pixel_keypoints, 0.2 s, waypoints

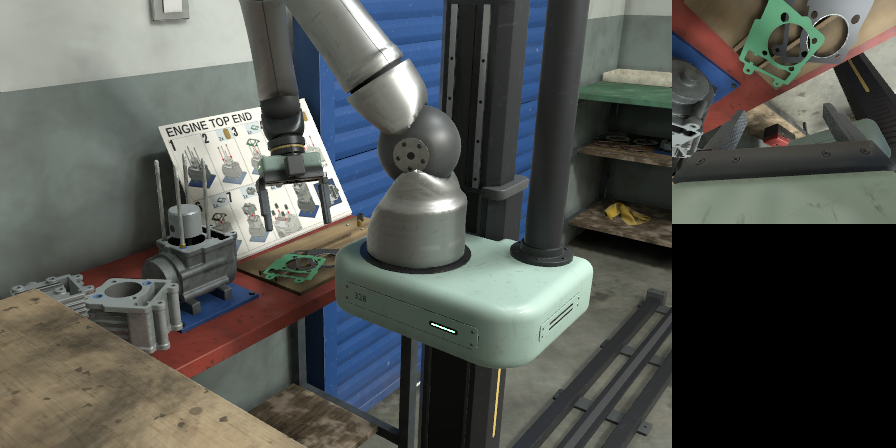R -69 -6 1205, 16 98 -9, 94 -12 31, 99. Base. Camera 1273, -1 -94 -35

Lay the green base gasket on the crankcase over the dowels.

R457405516431502523494495508 B500500500
